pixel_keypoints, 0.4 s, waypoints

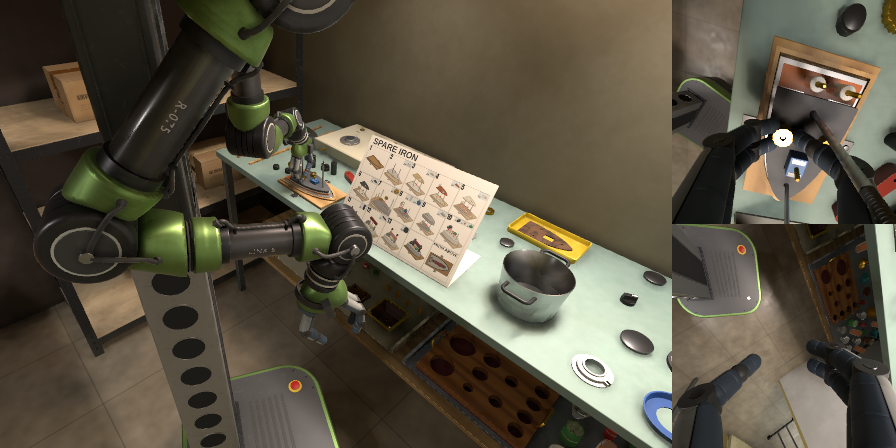R 3 205 781, 25 72 65, 90 -41 11, 49, tips 0 -34 146, 12 32 147, -12 32 147. L -122 -172 1458, -6 82 57, 60 -43 68, 13, tips 0 17 144, 12 -13 146, -12 -14 146. Base. Camera 775, 4 -81 -59

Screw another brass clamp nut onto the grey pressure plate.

R484600500483670500518644500t500500500i500500500m500500500 L466381499468427492463427507t500494499i500505498m500505498 B500500500
